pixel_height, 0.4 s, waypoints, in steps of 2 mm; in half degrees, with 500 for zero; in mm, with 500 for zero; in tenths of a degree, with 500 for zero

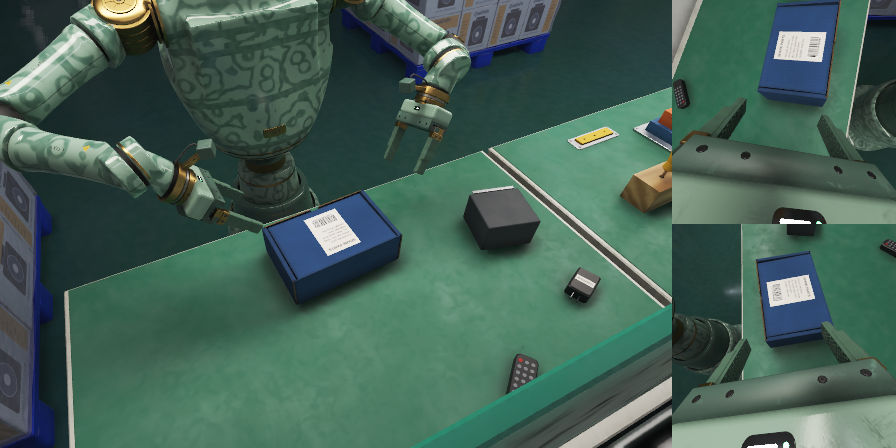R -176 550 549, 66 70 26, 47 -12 -88, 100. L 136 556 696, -38 76 -52, -45 34 83, 100. Base. Camera 1536, -1 73 68, 100 1 0

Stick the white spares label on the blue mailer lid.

done
